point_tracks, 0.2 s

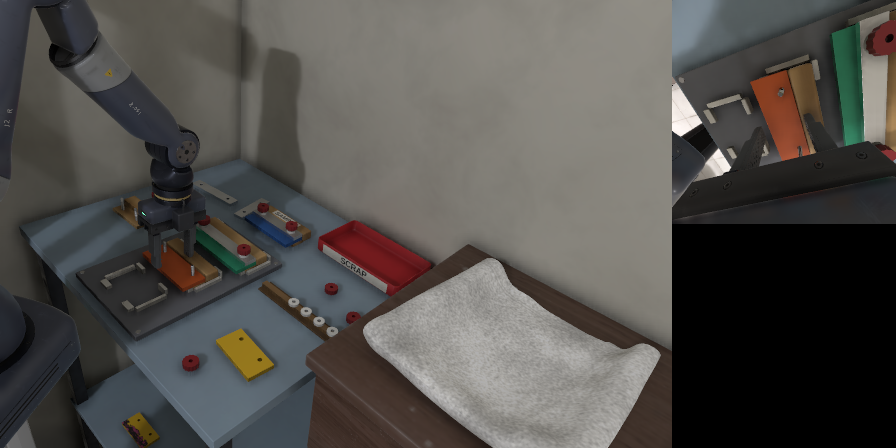R -309 59 976, -15 86 48, 68 -26 68, 57. Camera 652, 10 -84 -53
0: (171.7, 197.8, 0.918)
1: (153.1, 260.5, 0.949)
2: (189.7, 248.0, 1.002)

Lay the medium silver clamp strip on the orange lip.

0: (171.1, 191.4, 0.910)
1: (152.3, 254.8, 0.941)
2: (189.3, 242.5, 0.994)
